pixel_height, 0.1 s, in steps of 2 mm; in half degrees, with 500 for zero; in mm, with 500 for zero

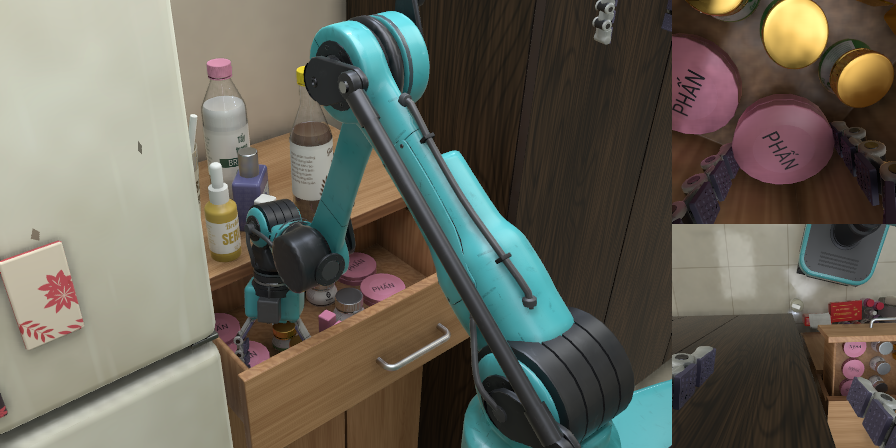R 441 340 1040, 0 100 0, -92 0 -39, 116. L -110 807 818, -4 97 -24, 99 0 -15, 85. Camera 1576, -1 54 84, 100 2 0

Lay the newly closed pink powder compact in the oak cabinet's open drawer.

R636035618 L275386373500500500495
